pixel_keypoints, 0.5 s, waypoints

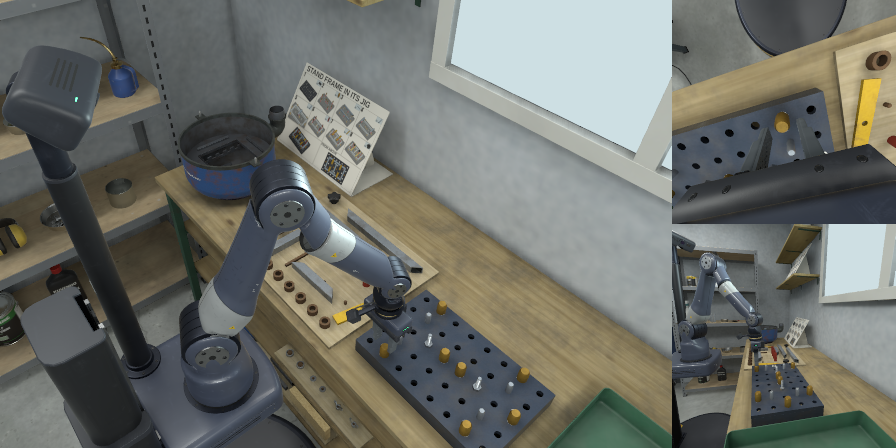R 114 272 1278, 0 73 69, -63 -53 56, 38. Base. Camera 1169, 1 -73 -68

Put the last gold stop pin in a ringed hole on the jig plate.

R494551570501610566486589565 B500500500
